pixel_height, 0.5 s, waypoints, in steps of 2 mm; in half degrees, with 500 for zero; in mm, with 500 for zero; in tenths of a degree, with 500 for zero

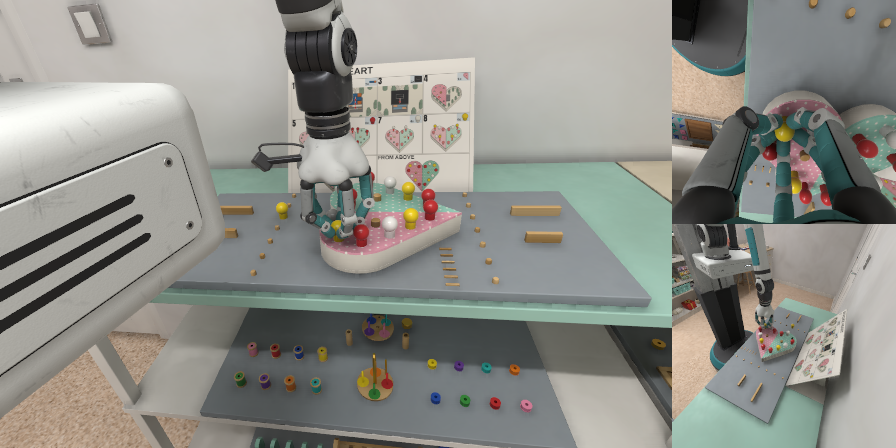R -20 291 473, 1 100 0, 77 -1 64, 17, tips 0 -16 145, 17 -4 145, 10 14 146, -10 13 146, -15 -5 145. Base. Camera 1179, -4 52 85, 100 8 0

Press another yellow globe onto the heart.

R337226443500500500487t500499500i500500501m500500501r500500501l501500500 B500500500
